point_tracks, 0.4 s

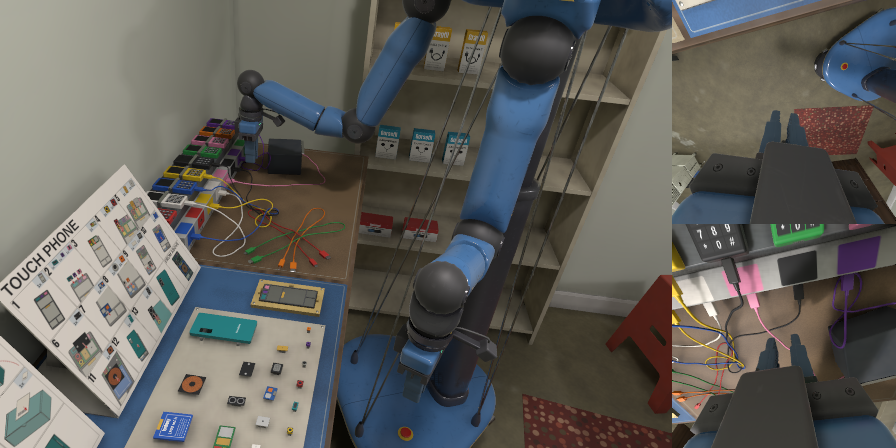R -255 -204 1510, -9 83 55, 11 -54 83, 21. L 132 275 835, -8 83 56, 49 -45 74, 13. Base. Camera 792, 8 -83 -55
0: (250.2, 118.0, 1.444)
1: (248.8, 158.4, 1.493)
2: (252.2, 152.6, 1.527)
10: (426.9, 337.1, 0.769)
11: (417.3, 380.4, 0.848)
12: (409.9, 394.3, 0.823)
base: (0.000, 0.000, 0.000)

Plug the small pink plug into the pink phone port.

0: (262.3, 103.9, 1.537)
1: (260.8, 142.5, 1.586)
2: (263.7, 137.4, 1.620)
10: (426.2, 336.3, 0.769)
11: (416.9, 379.8, 0.848)
12: (409.5, 393.6, 0.824)
